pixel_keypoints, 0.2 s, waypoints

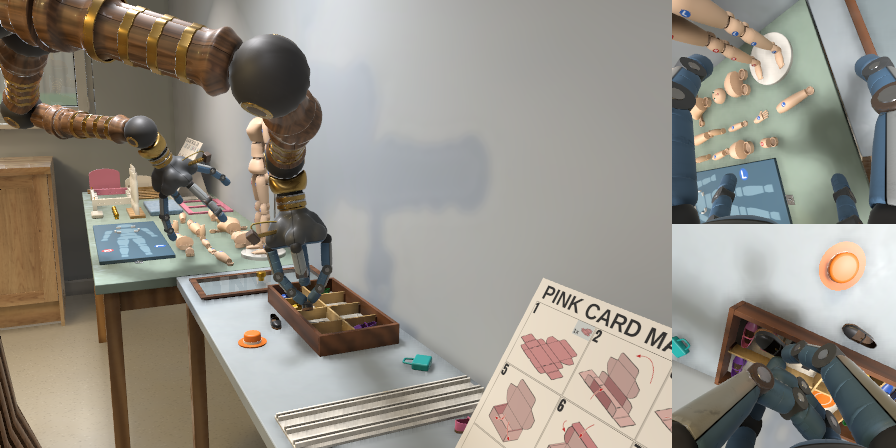R -60 146 1275, 15 98 11, 1 -11 99, 0, tips 0 35 114, 10 0 178, 0 -8 139, -10 0 179. L -386 -46 1762, 38 66 64, 70 24 -67, 195, tips 0 110 179, 110 0 179, 0 -110 179, -110 0 179. Base. Camera 500, 0 -98 -21

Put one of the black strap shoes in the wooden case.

R461519508473605510476600509t500499507i494500496m500492489r506500496 L340429500385488500343462500 B500500500
